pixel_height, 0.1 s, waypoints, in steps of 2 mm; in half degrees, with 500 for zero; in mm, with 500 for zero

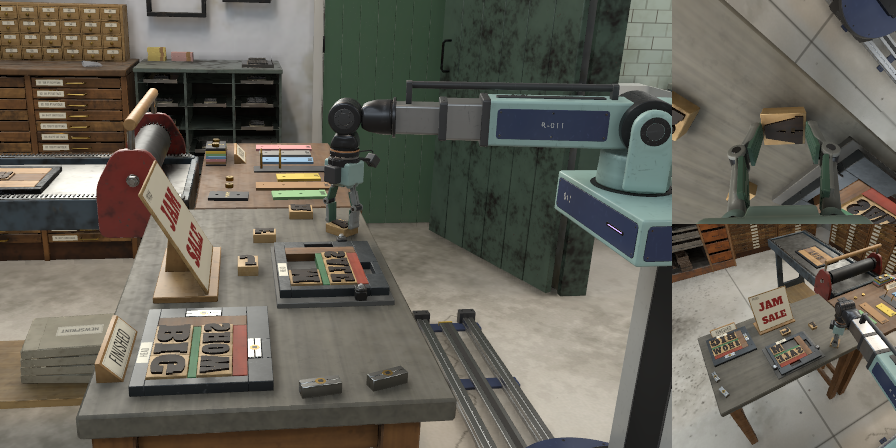R 28 500 1496, 0 100 0, 74 0 -67, 54. Camera 1395, 1 32 95, 100 -3 0

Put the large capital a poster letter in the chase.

R341205463500500500489
